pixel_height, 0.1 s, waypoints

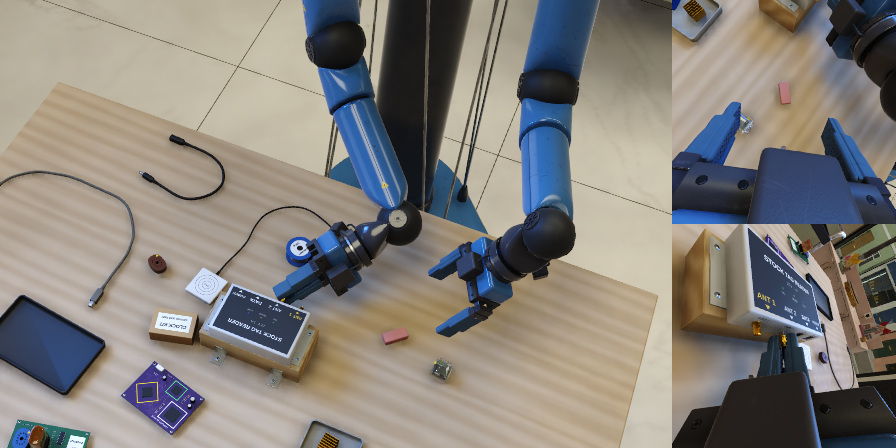R -8 1436 852, -83 35 -43, -46 -87 19, 8. L 243 1370 809, -57 82 -4, -6 1 100, 94. Base. Camera 1495, 4 82 57, 100 -5 0

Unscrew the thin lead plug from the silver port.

R283293059500500499507 L442299126 B500500500
